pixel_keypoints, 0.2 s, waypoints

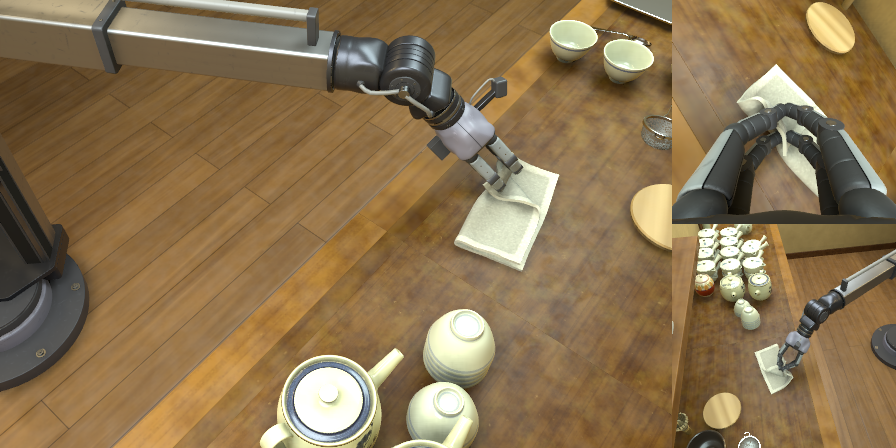R 260 -80 1010, 66 52 55, 28 50 -82, 0, tips 18 -3 147, 18 6 149, -18 8 148, -18 -7 148. Camera 791, 1 -61 -79

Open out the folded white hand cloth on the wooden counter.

R618352495660410497667421494t500529481i500456467m500457469r500543468
